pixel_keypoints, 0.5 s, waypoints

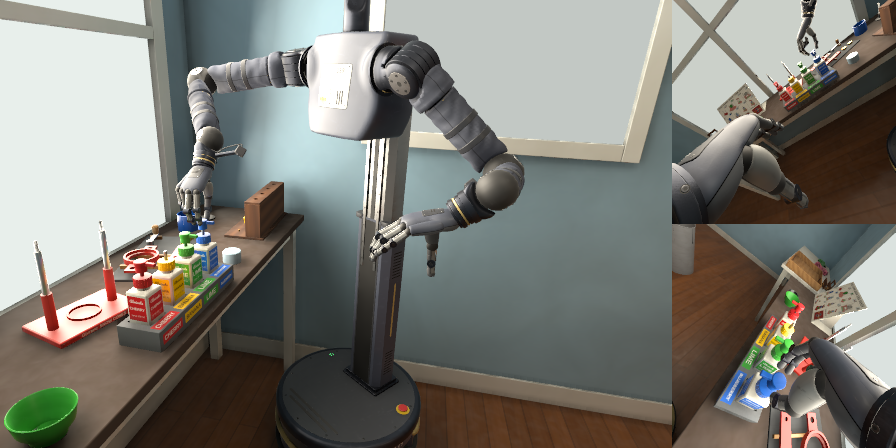R -362 -18 1154, 0 95 31, -25 30 -92, 36, tips 15 21 124, 24 72 126, 6 72 125, -10 40 66, -21 39 59. L 133 74 847, -30 89 35, 95 32 -2, 96, tips 15 12 123, 21 -106 124, 4 -106 125, -13 -107 122, -28 -104 102. Base. Camera 1362, 4 -94 -33

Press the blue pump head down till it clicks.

R361424500369487490363491510t500512500i500487500m501488500r500500500l500500499 L588473500 B500500500
